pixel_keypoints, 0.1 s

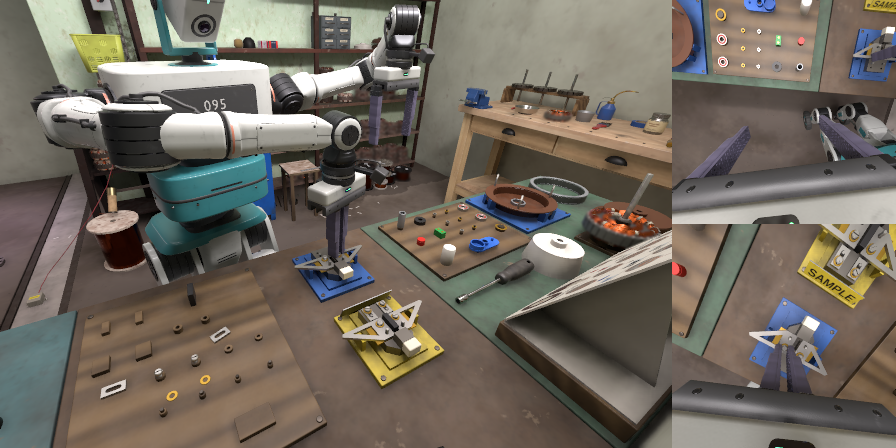R 1 56 683, -2 86 52, -62 39 -68, 10. L 148 -241 839, -2 85 52, -74 34 -59, 128. Base. Camera 444, 2 -85 -52

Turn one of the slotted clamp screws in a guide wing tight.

R502463504505534495496537512 L559295500 B500500500
